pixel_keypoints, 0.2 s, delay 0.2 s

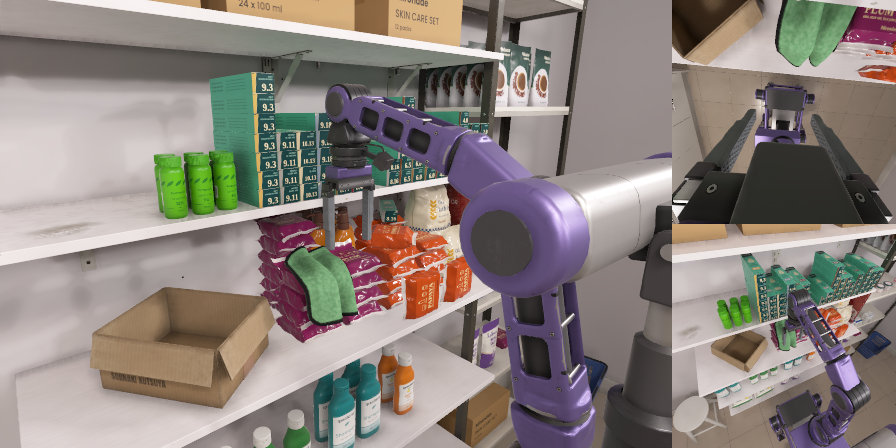R 25 27 775, 1 96 26, 78 -17 61, 80. Camera 1575, -1 -96 -26

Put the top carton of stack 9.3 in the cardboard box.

R509426497489528501529511501
